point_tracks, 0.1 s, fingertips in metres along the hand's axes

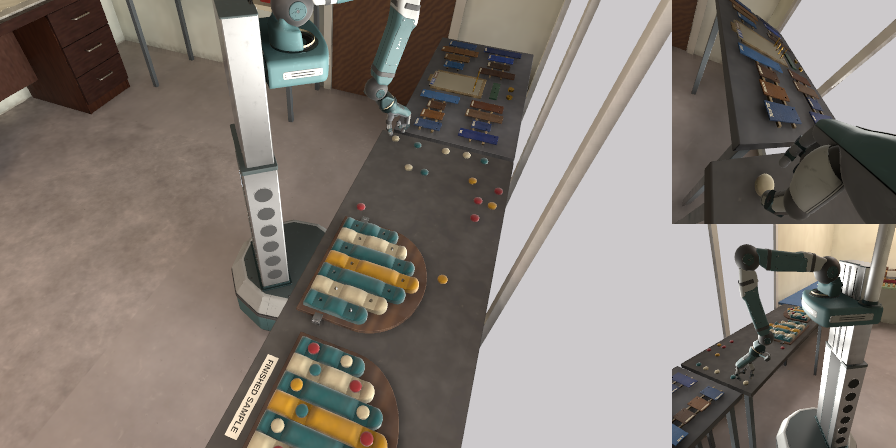R 232 -355 1615, -2 67 74, 94 -24 24, 22, tips 15 21 124, 15 72 125, 6 43 75. Base. Camera 997, 2 -67 -74
0: (400.2, 102.1, 1.526)
1: (391.0, 130.9, 1.610)
2: (400.9, 128.8, 1.620)
3 thumb: (0.015, 0.021, 0.124)
4 index: (0.015, 0.072, 0.125)
5 middle: (0.006, 0.043, 0.075)
base: (0.000, 0.000, 0.000)

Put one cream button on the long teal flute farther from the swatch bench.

0: (400.0, 102.8, 1.527)
1: (390.8, 131.5, 1.612)
2: (400.7, 129.5, 1.622)
